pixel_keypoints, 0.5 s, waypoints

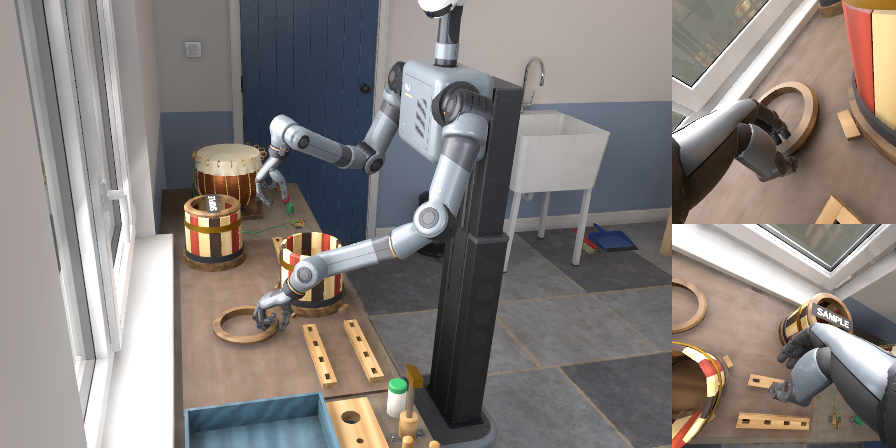R -187 -81 1932, 35 88 34, -93 28 24, 34, tips 17 21 124, 26 72 125, 6 72 125, -13 40 67. L -172 284 1721, -3 92 40, 98 11 -17, 29, tips 17 -25 123, 26 -71 124, 6 -71 124, -13 -40 66. Base. Camera 980, 3 -92 -40

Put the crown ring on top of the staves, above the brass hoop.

R425408500449455499431465501t500500500i500500500m500500500r500500500 L437595501444652501430650500t500494500i500505500m500505500r500500502 B500500500
